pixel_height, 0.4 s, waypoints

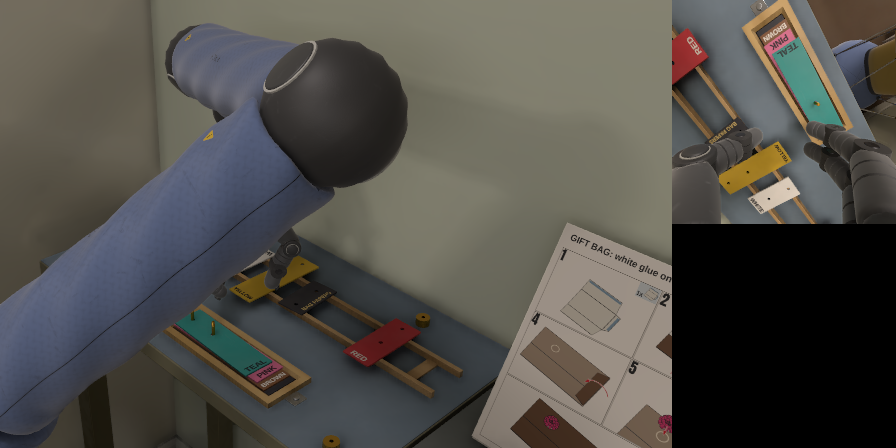R -103 697 1085, 1 100 -1, -98 1 -18, 55, tips 0 -39 176, 15 38 178, -15 38 178. Base. Camera 775, 2 48 87, 100 -4 0

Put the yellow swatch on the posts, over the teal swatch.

R259261078501552499501t500500500i500500500m500500500 B500500500
